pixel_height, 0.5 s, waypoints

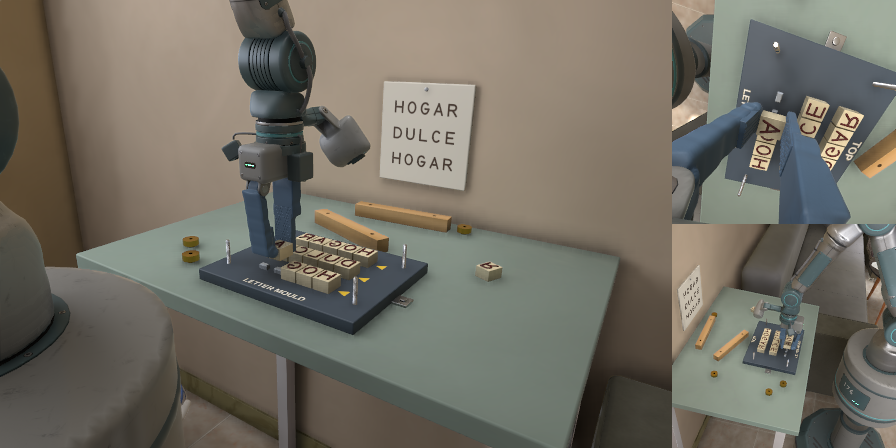R -73 253 651, 1 100 0, 55 0 83, 28. Base. Camera 311, 1 32 95, 100 -2 0

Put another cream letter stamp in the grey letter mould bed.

R282257034501500500488 B500500500
